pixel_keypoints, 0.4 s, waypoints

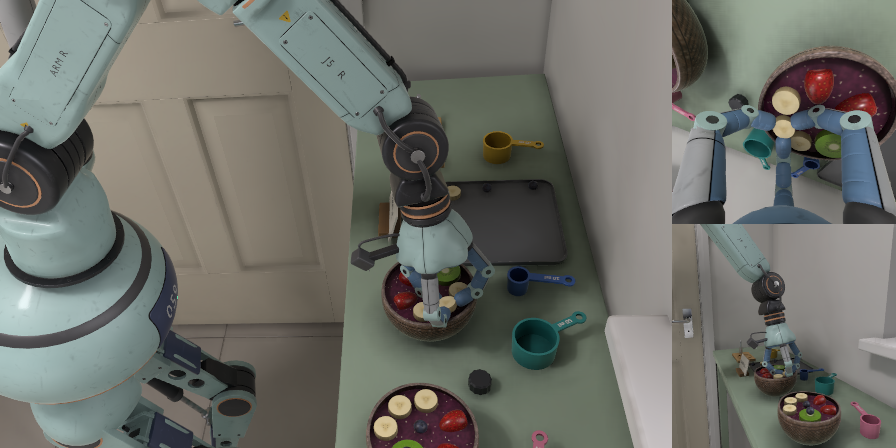R 145 109 894, 25 81 53, 32 -58 75, 20, tips 0 -19 132, 16 8 132, -16 9 132. Camera 1641, -11 -70 -70

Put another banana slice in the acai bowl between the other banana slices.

R594513500607642497614606503t500497499i503502500m498502499
